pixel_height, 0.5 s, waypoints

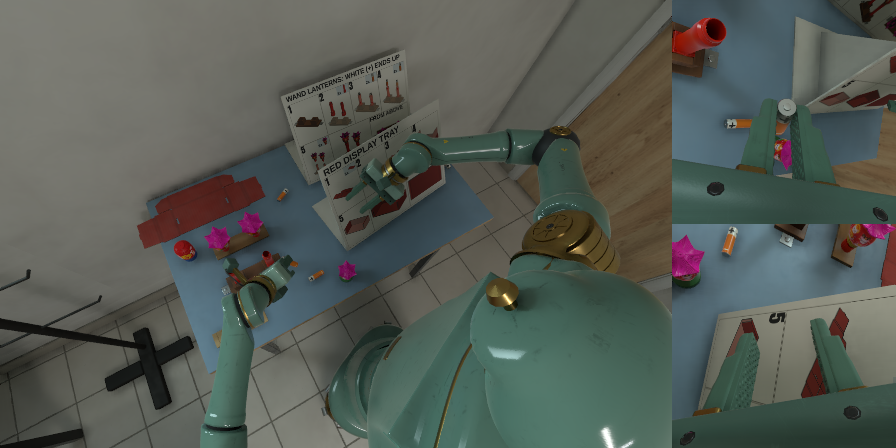R 80 810 426, -62 75 -24, -74 -46 48, 42. L -104 815 258, 26 68 68, 73 -61 32, 13. Base. Camera 997, 3 91 41, 100 -3 0

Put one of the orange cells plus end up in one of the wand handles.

R356202183500500500500 L277253189530549570487 B500500500
